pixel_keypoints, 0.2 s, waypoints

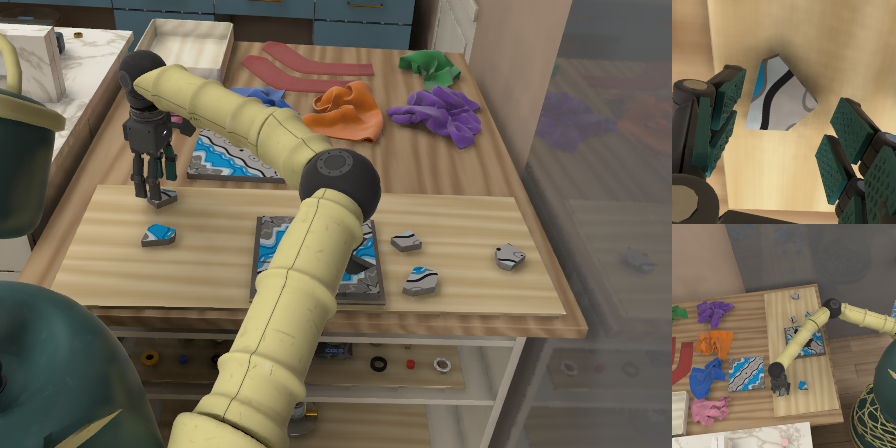R -359 -85 1291, -7 79 61, -21 58 -79, 63. Base. Camera 1615, 6 -79 -60

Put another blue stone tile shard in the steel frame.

R316364505 B500500500
